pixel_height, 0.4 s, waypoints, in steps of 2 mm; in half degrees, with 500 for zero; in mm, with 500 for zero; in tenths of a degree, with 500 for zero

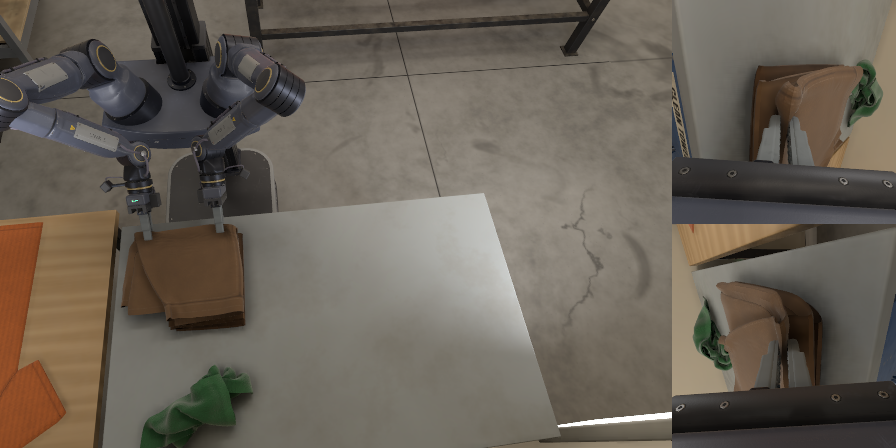R -470 1143 524, 11 64 -76, -9 77 64, 8. L -277 1142 550, 11 65 -76, 9 -76 -64, 7. Base. Camera 1998, 4 89 45, 100 -4 0

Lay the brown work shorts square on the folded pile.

R148233428501500501521 L219226429501500500521 B500500500
